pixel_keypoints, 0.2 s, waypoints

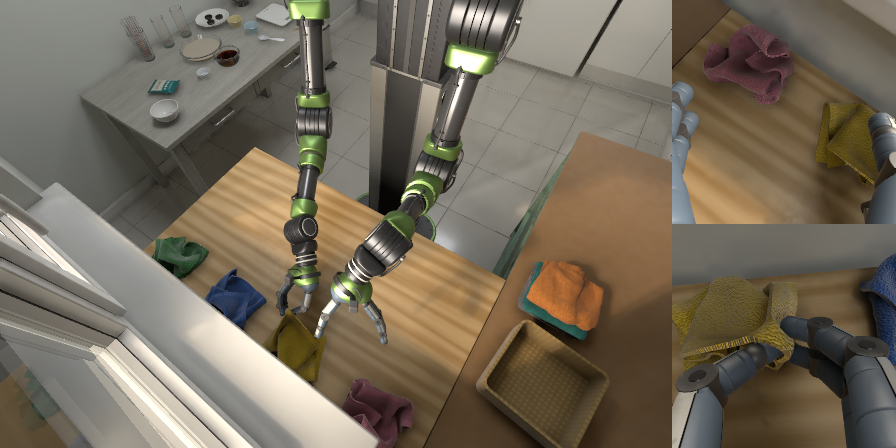R -136 246 979, -43 89 16, -82 -46 35, 0, tips 0 -6 142, 12 6 144, -12 6 144. L 35 251 798, 0 95 30, -100 -3 8, 126, tips 0 75 145, 12 -74 146, -12 -74 146. Base. Camera 1833, -7 -53 -85

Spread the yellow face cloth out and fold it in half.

R469549495454608496448602496t500512493i500488495m500489495 L515585501485653507547653514t500500500i500501500m500501500 B500500500
